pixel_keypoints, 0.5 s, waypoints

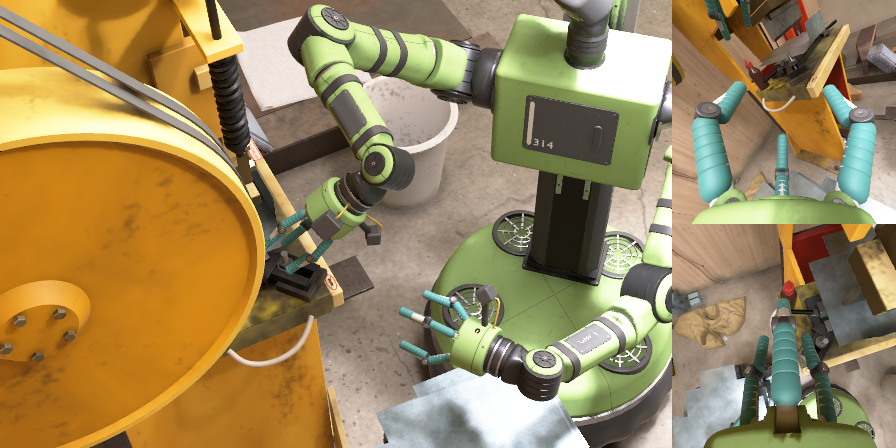R -83 41 1766, -70 54 46, -49 -84 25, 51. L 121 150 1815, -85 -36 37, 52 -66 54, 91. Camera 1570, -7 -64 -77

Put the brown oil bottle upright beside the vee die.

R504471498461563498440506499 L639682500589602500556674500
